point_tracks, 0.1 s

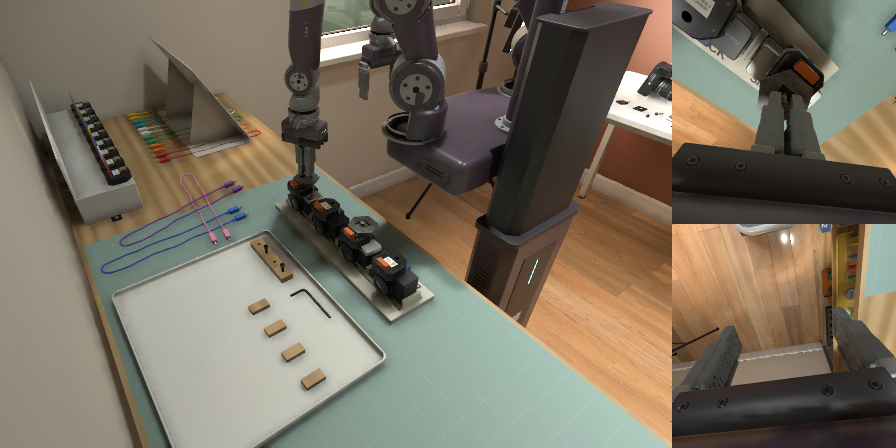R 118 -369 1175, 0 79 62, -82 35 -45, 94. L -71 -133 1020, -1 78 63, -91 -26 32, 9. Base. Camera 657, 0 -79 -62
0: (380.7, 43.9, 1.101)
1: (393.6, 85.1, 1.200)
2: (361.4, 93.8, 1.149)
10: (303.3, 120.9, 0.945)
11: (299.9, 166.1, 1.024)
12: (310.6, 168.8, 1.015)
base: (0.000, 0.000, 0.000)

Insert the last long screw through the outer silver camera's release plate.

0: (380.5, 43.9, 1.101)
1: (393.5, 85.1, 1.200)
2: (361.3, 93.8, 1.149)
10: (303.2, 123.0, 0.948)
11: (301.5, 168.3, 1.026)
12: (308.9, 170.2, 1.020)
